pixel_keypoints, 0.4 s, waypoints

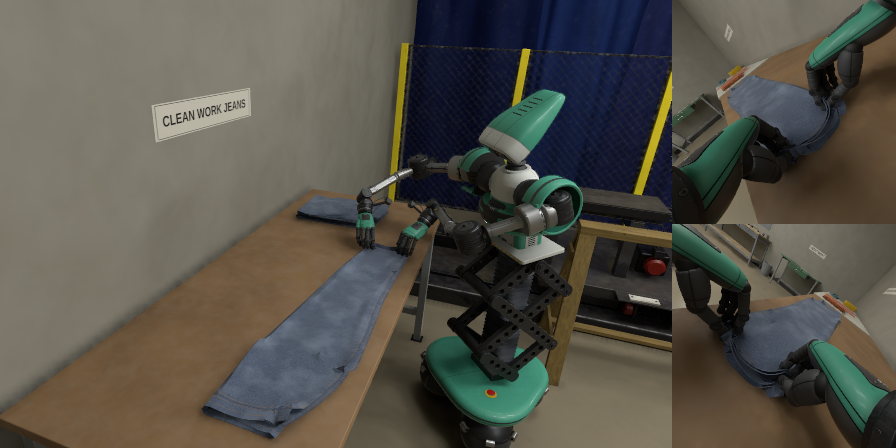R 143 90 1874, 7 98 18, -6 18 -98, 0, tips 16 51 119, 22 60 126, 3 54 123, -13 51 121, -28 53 109. L 268 111 1837, -28 91 31, 67 -4 74, 0, tips 19 -48 121, 23 -61 126, 3 -57 125, -13 -51 122, -27 -53 109. Base. Camera 1620, 4 -92 -39

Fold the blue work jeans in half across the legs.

R532483491533524495533527495t504523486i497475489m501492497r500501500l500500500 L574493491566533494563534494t500477487i497524491m501509496r500500500l500500500 B500500500
